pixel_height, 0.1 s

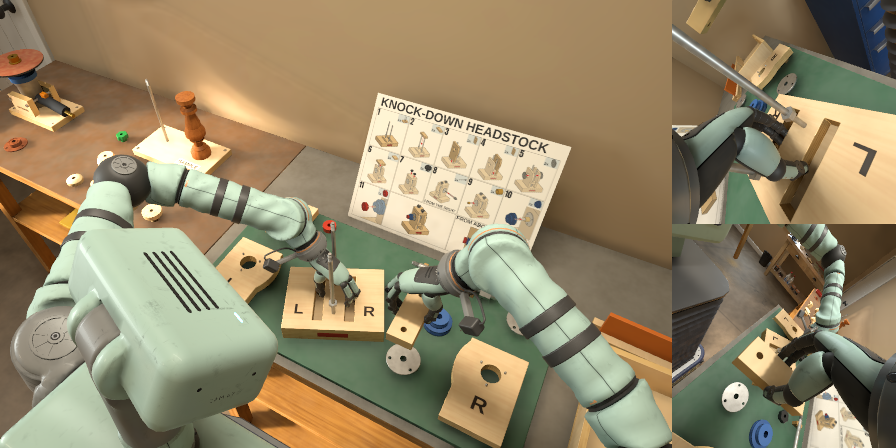R 99 685 438, -1 100 0, -87 0 49, 37, tips 12 15 104, 21 65 105, 6 65 105. L -29 854 587, 0 100 0, -91 0 42, 39, tips 17 -13 105, 18 -67 106, 5 -63 105. Base. Camera 908, -2 74 68, 100 3 0

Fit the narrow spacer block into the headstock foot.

R412311224500500500486t501521495i499490498m500490497 L334299054500526500485t489478495i502513498m500508498 B500500500
